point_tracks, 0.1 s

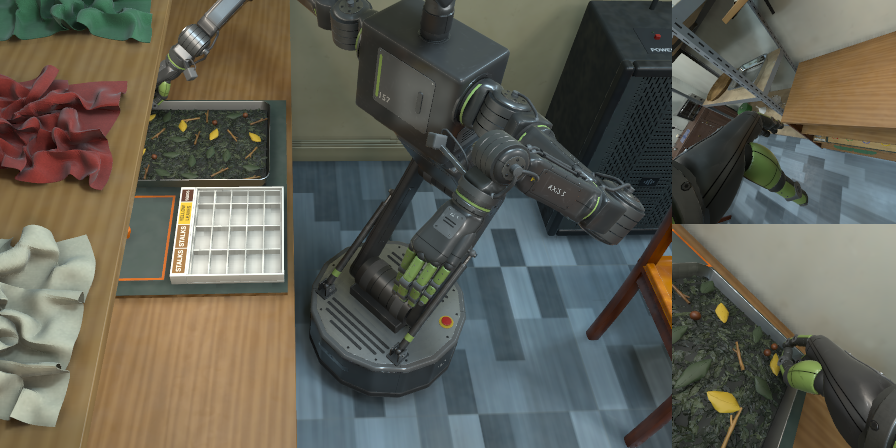R -476 -312 1763, -12 65 75, -97 9 -23, 0, tips 32 78 95, 29 110 121, 6 40 64, -9 38 58, -22 38 54. L 142 74 1051, -4 64 77, 72 -51 47, 96, tips 15 12 123, 21 -106 124, 4 -106 125, -13 -107 122, -28 -104 102. Base. Camera 1231, 5 -64 -77
0: (153.4, 69.7, 1.672)
1: (161.3, 106.3, 1.765)
2: (153.6, 106.7, 1.760)
3: (0.032, 0.078, 0.095)
4: (0.029, 0.110, 0.121)
5: (0.006, 0.040, 0.064)
6: (-0.009, 0.038, 0.058)
7: (-0.022, 0.038, 0.054)
10: (435.8, 221.1, 0.959)
11: (447.1, 250.2, 1.078)
12: (399.1, 289.5, 1.024)
13: (0.015, 0.012, 0.123)
14: (0.021, -0.106, 0.124)
15: (0.004, -0.106, 0.125)
16: (-0.013, -0.107, 0.122)
17: (-0.028, -0.104, 0.102)
base: (0.000, 0.000, 0.000)

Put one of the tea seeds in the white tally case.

0: (152.0, 74.2, 1.672)
1: (160.0, 110.6, 1.764)
2: (152.3, 111.0, 1.760)
5: (0.005, 0.040, 0.064)
7: (-0.021, 0.038, 0.054)
10: (435.5, 221.3, 0.959)
11: (446.8, 250.5, 1.078)
12: (398.8, 289.8, 1.023)
